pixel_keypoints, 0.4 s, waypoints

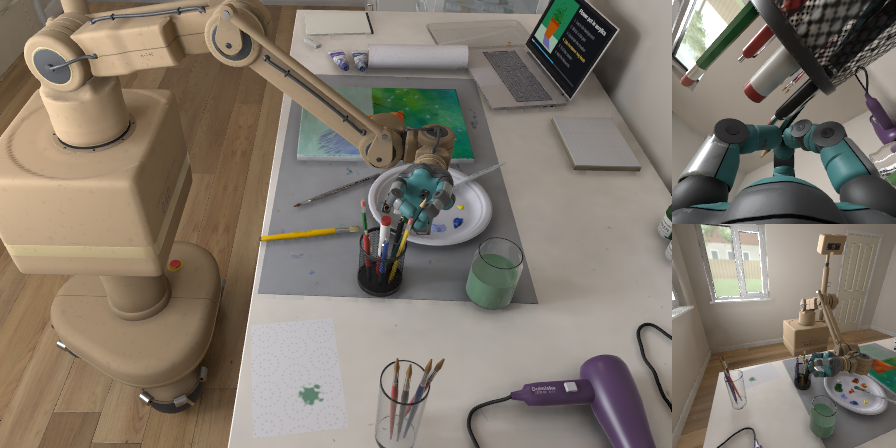R 137 -11 923, -25 62 -74, 92 39 2, 3, tips 0 -14 109, 10 6 111, -9 5 111. Camera 788, 1 -72 -69

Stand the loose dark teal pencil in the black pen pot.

R591429501570482501592496501t500494501i507504500m493504500
